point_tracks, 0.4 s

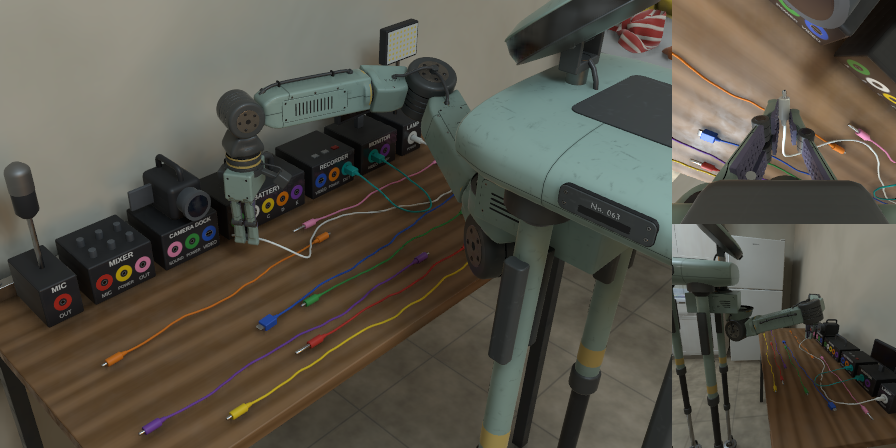R -166 15 1461, -1 83 55, 22 -54 81, 12. Base. Camera 905, 0 -83 -55
0: (244.0, 176.1, 1.395)
1: (245.0, 235.6, 1.448)
2: (250.3, 226.3, 1.474)
base: (0.000, 0.000, 0.000)

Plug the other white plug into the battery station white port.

0: (265.6, 166.0, 1.450)
1: (265.4, 221.7, 1.508)
2: (271.2, 216.9, 1.523)
